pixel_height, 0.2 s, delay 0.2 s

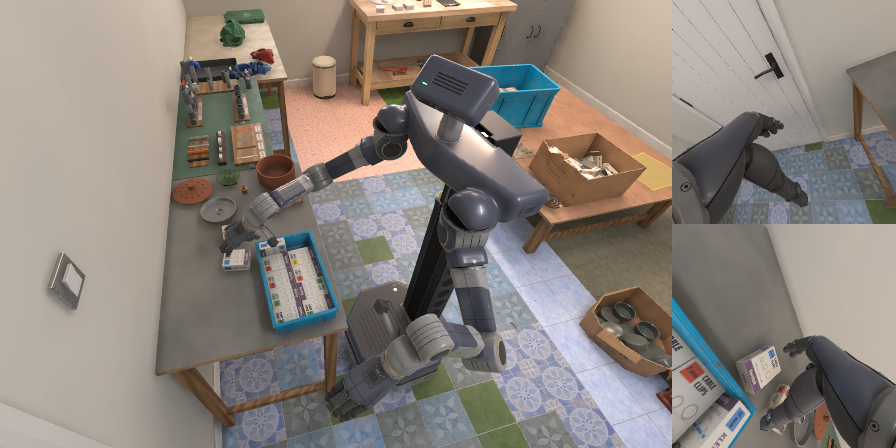R -317 953 759, -11 90 41, -86 13 -50, 96, tips 15 -13 123, 24 106 124, 6 106 126, -10 40 66, -22 39 60. L 47 805 246, -15 98 11, 85 7 53, 96, tips 15 12 123, 21 -106 124, 4 -106 125, -13 -107 122, -28 -104 102. Base. Camera 1070, 1 74 67, 100 -1 0

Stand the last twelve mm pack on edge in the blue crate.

R235247106504532511500t500499500i500499500m500500500r500500500l500500500 B500500500
